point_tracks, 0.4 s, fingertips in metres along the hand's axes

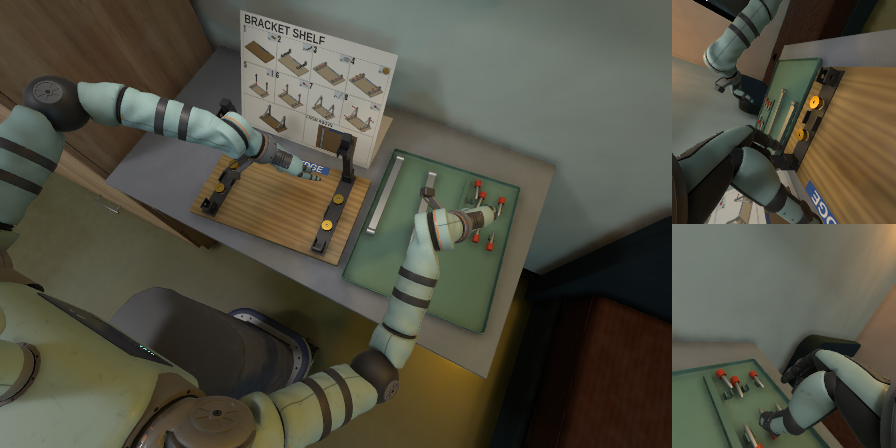R 313 -21 770, 23 -4 97, 96 -16 -24, 27, tips 13 13 105, 13 69 105, 5 37 62. L -88 -128 835, 20 2 98, -91 -35 19, 60, tips 13 11 103, 13 -88 104, 6 -37 63. Base. Camera 833, -5 -38 -92
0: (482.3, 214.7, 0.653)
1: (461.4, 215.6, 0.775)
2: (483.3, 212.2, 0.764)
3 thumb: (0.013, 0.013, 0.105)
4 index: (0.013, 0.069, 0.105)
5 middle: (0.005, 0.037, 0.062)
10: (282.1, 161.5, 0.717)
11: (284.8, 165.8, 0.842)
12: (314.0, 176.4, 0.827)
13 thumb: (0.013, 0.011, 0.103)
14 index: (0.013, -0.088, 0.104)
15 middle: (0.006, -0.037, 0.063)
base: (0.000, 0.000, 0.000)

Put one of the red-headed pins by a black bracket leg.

0: (488.1, 220.7, 0.671)
1: (468.4, 222.2, 0.792)
2: (484.0, 223.0, 0.784)
3 thumb: (0.013, 0.024, 0.104)
4 index: (0.013, 0.056, 0.104)
5 middle: (0.005, 0.037, 0.061)
10: (282.3, 161.5, 0.717)
11: (284.8, 165.8, 0.842)
12: (314.1, 176.4, 0.827)
13 thumb: (0.013, 0.011, 0.104)
14 index: (0.014, -0.089, 0.105)
